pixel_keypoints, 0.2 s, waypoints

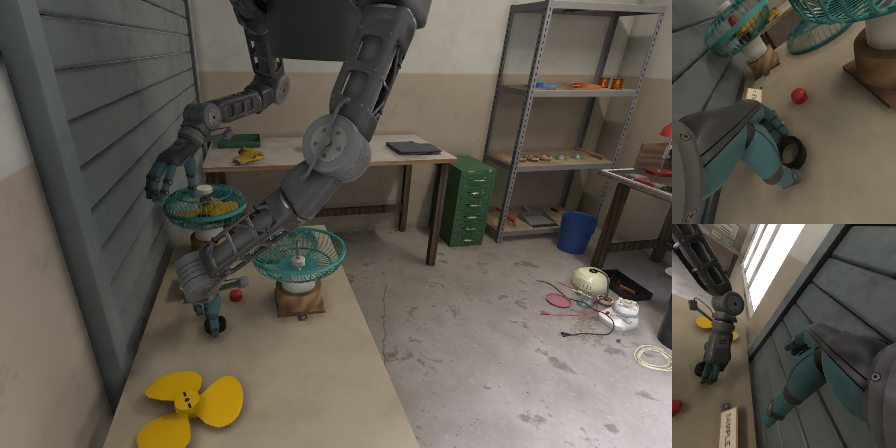R -384 -70 942, -10 98 18, -30 14 -94, 96, tips 15 -12 123, 21 106 124, 4 106 125, -13 107 122. L -289 230 912, -2 91 42, 37 40 -84, 60, tips 16 -9 124, 24 -85 125, 7 -84 125, -10 -40 66. Base. Camera 608, 2 -91 -42

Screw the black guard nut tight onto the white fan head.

R343380499357452500324457500 L372582502380661504376633498t498496501i500506500m499504501r500500500 B500501499
